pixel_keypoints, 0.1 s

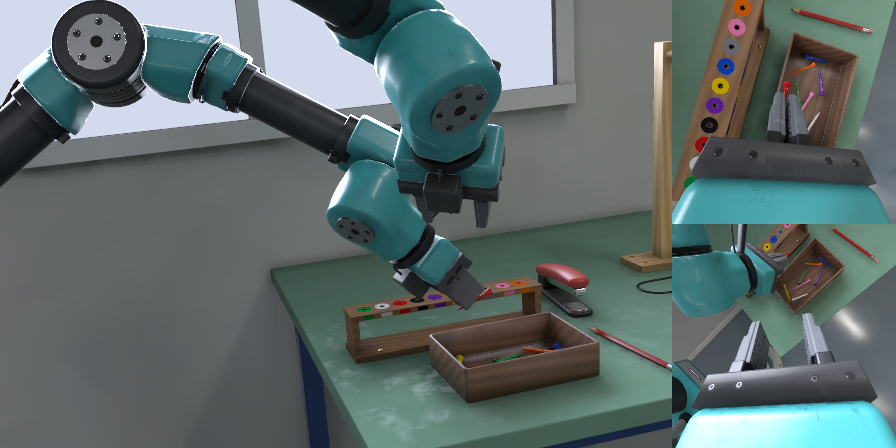R 124 -21 774, 21 52 83, 95 10 -30, 44. L 170 89 985, 70 59 40, 36 19 -91, 3. Camera 1286, -9 -97 -24

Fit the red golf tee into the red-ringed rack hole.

R617357542587465531648473539 L554525508625595505619589502
